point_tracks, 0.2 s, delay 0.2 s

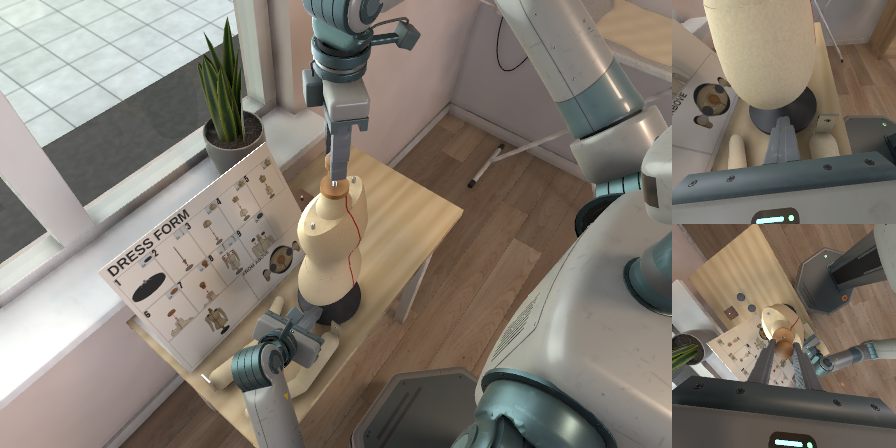R -1 -94 671, -3 58 81, 20 80 -57, 31. L -45 200 986, 34 -16 93, 88 41 -25, 0. Base. Camera 948, 4 -58 -81
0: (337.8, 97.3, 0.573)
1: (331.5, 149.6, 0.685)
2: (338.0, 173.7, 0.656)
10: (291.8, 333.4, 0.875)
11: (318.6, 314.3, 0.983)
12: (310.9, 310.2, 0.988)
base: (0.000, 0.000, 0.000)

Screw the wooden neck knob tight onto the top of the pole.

0: (337.0, 101.4, 0.579)
1: (331.6, 154.7, 0.688)
2: (337.0, 174.2, 0.664)
10: (292.3, 333.9, 0.881)
11: (318.8, 315.5, 0.990)
12: (311.0, 311.5, 0.995)
